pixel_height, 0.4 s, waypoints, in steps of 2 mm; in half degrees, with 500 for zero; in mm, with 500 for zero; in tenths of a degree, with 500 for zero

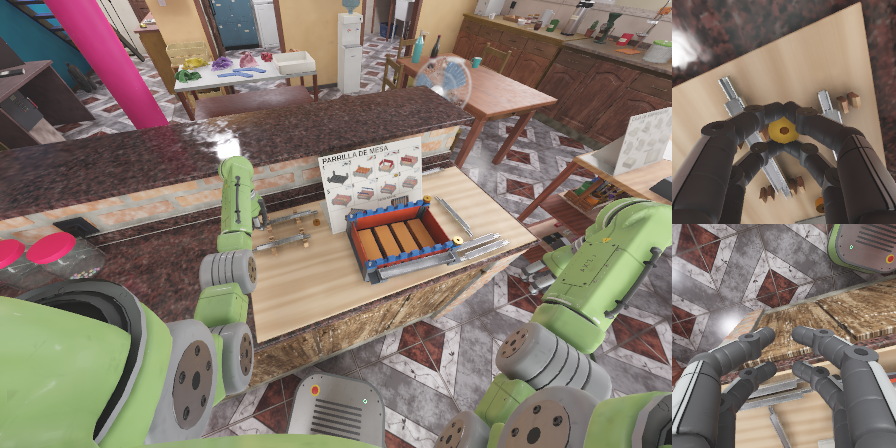R 524 554 245, 0 100 0, -100 0 -10, 14, tips 18 -15 147, 18 15 147, -18 15 147, -18 -15 147. L -288 655 522, -1 100 1, 7 -1 100, 0, tips 19 5 147, 18 -7 146, -18 -5 147, -18 6 147. Base. Camera 1666, 0 78 63, 100 0 0

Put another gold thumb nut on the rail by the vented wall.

R536283556500500500501i500501500m500500500r500500500 L290232523499533499500t499493497i500511495m500512495r500488495 B500500500
